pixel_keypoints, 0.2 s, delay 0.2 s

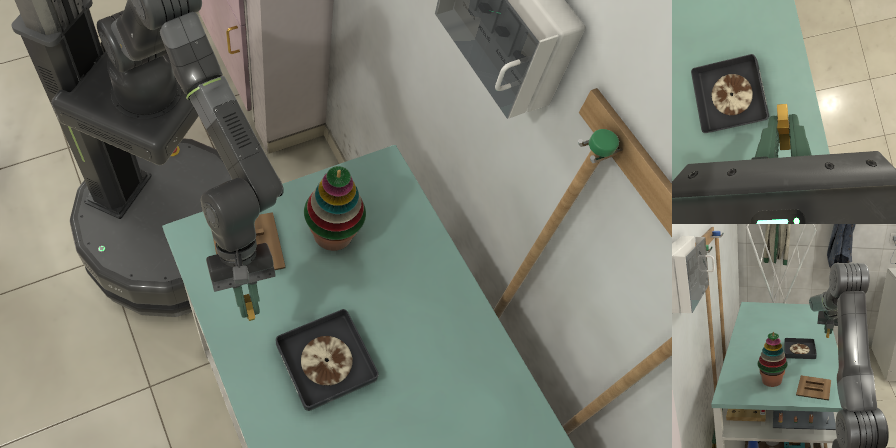R -159 154 1374, 9 82 57, -96 23 -18, 12. Base. Camera 1454, 5 -49 -87

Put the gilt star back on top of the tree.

R416480458433561460420567460 B500500500
